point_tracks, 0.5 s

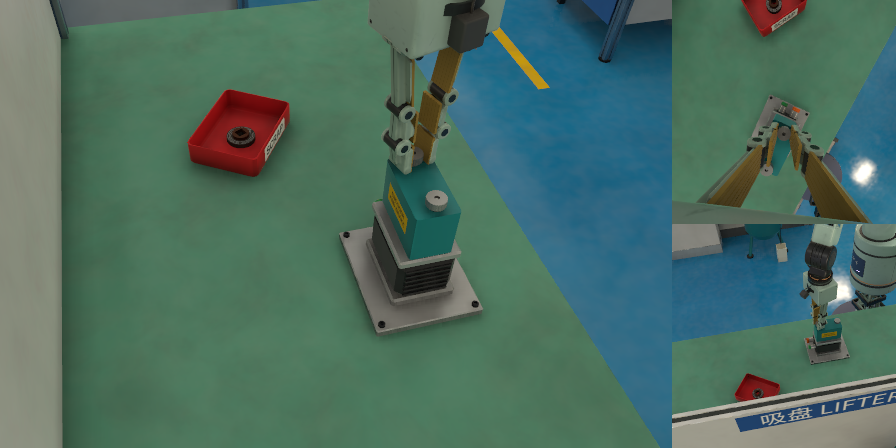R 96 -95 823, -4 68 73, 84 -37 39, 24. Base. Camera 732, 3 -68 -73
0: (426.3, 62.2, 0.735)
1: (398.7, 151.9, 0.814)
2: (427.3, 140.0, 0.832)
base: (0.000, 0.000, 0.000)

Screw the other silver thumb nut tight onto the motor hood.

0: (426.4, 62.1, 0.735)
1: (397.8, 146.3, 0.821)
2: (428.7, 145.2, 0.825)
